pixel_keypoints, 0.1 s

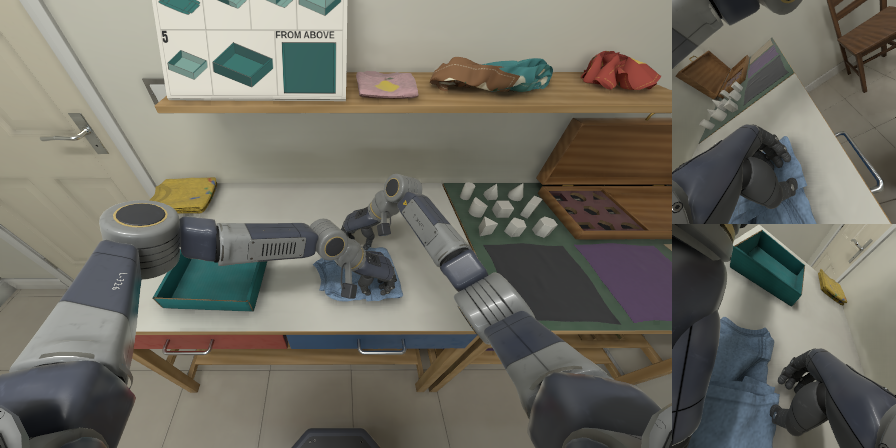R 65 63 782, 10 71 69, -96 -12 27, 31, tips 15 24 124, 21 70 125, 4 70 125, -13 70 122, -28 72 109. L 101 171 677, 2 69 72, -99 12 -8, 23, tips 15 -28 124, 21 -66 125, 4 -66 125, -13 -67 122, -27 -69 109. Base. Head 0 46. Camera 1445, 0 -69 -72

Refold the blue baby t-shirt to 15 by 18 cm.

R519489505528535506515531503t500500500i500499500m500500500r500500500l500500500 L542560509528601508547598509t501500500i500500500m500500500r500500500l500500500 B500500500 E500499
